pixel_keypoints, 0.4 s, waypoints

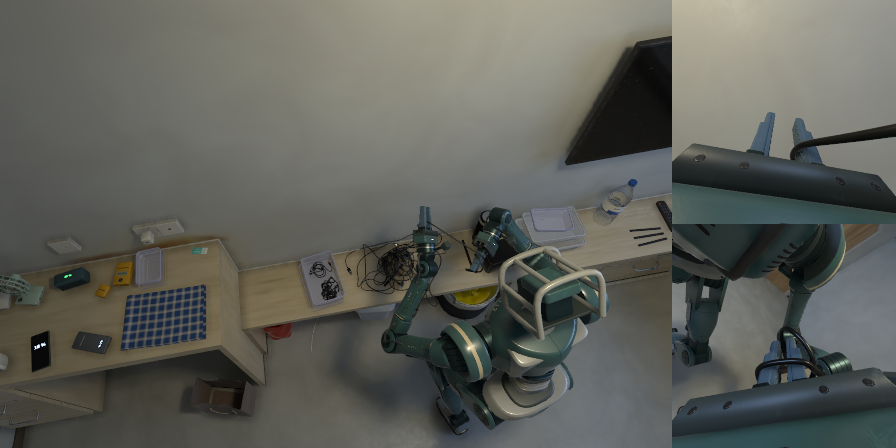R 485 156 1566, -47 87 -10, -51 -36 -78, 9. L 317 -50 1587, -1 -99 11, 59 8 80, 26. Base. Camera 1998, -7 -50 -86

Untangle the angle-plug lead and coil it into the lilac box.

R656505454643542411645536417 L586527503588478498583476507 B500500500
